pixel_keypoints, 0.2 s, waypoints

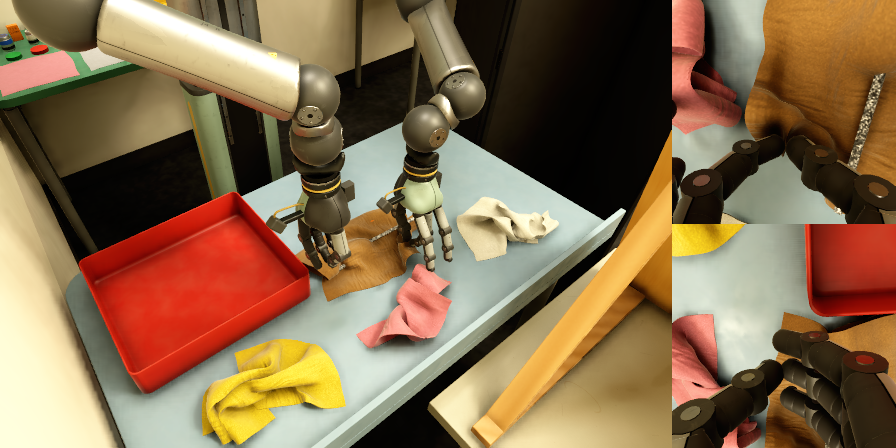R -12 56 796, 7 76 65, -59 -49 63, 0, tips 0 -9 144, 23 2 146, 0 5 147, -23 3 146. L 147 27 904, 0 79 62, -58 -51 64, 0, tips 0 11 145, 23 -78 145, 0 -7 147, -23 -78 145. Base. Camera 714, -2 -71 -70

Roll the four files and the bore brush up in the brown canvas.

R486465500t500501499i500500500m500496498r500500500 L578432494570509490575514494t500489496i500500500m500516492r500500500 B500500500
